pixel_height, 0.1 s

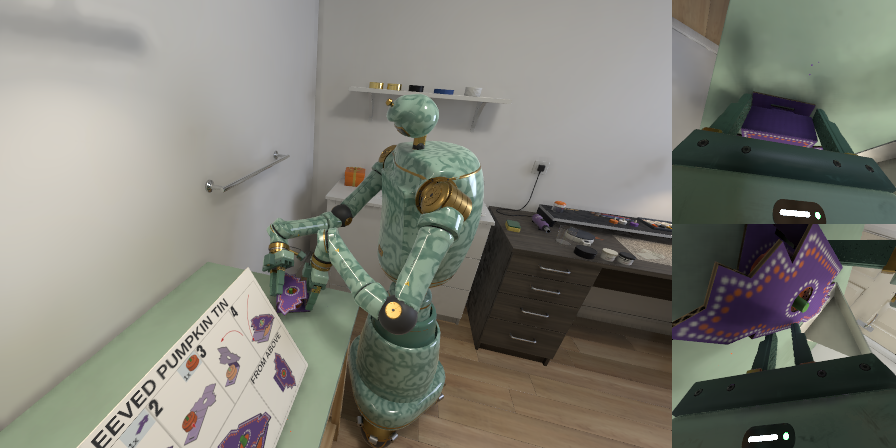R -146 607 754, 6 61 -79, 67 -61 -42, 21. L -44 631 769, -26 96 -4, 13 0 -99, 86. Base. Camera 657, 3 43 90, 100 -7 0

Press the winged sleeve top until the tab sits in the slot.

R276293039503499500498 L307295026500500500494 B500500500
